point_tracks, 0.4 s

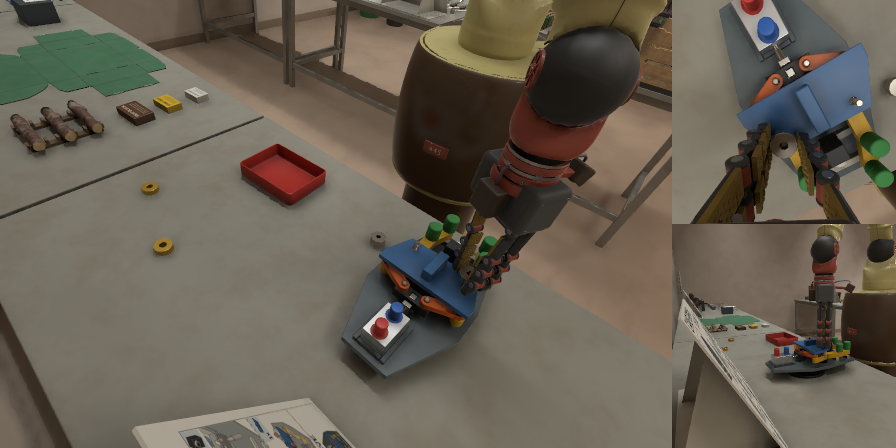R 194 67 509, -8 71 70, -33 -68 65, 28. Base. Camera 504, 8 -71 -70
0: (504.9, 207.7, 0.425)
1: (480.2, 282.7, 0.493)
2: (460.7, 257.0, 0.525)
base: (0.000, 0.000, 0.000)

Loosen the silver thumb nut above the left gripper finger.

0: (505.2, 207.9, 0.424)
1: (483.3, 273.9, 0.505)
2: (457.5, 265.5, 0.512)
